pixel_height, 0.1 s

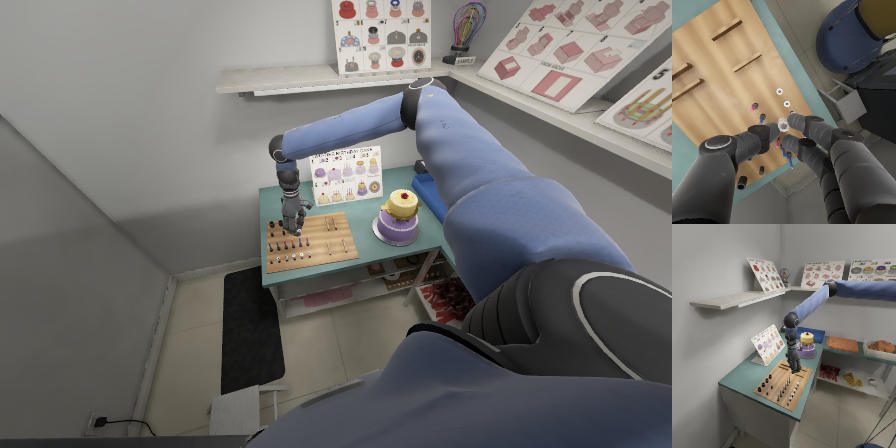R -168 720 641, 1 99 -11, -40 -10 -91, 4, tips 0 -16 176, 15 13 178, -15 8 177. Base. Camera 910, 0 73 68, 100 0 0

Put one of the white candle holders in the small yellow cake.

R310221215500486499496t500503498i500495498m500500500 B500500500
